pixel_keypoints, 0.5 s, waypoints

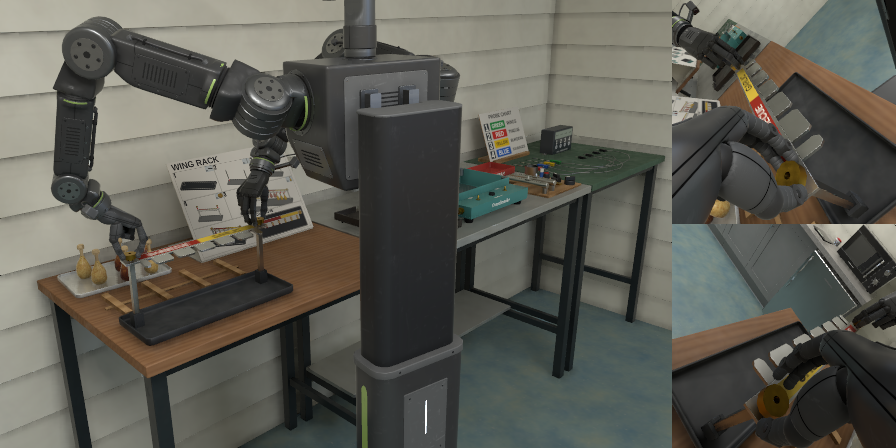R -197 -15 1603, 2 95 32, -43 29 -85, 37, tips 12 14 105, 21 64 106, 6 63 106, -8 34 55, -18 32 50. L -448 65 1387, 2 95 32, -78 21 -58, 19, tips 13 -23 104, 20 -53 105, 5 -55 105, -8 -35 47, -18 -35 43. Base. Camera 1534, -2 -95 -32

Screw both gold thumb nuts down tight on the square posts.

R419421500427484503415496498t500499500i500499500r500500500l500500500 L288464499289544505300542494t501481494i498509497m500510496r500500500l500500500 B500500500
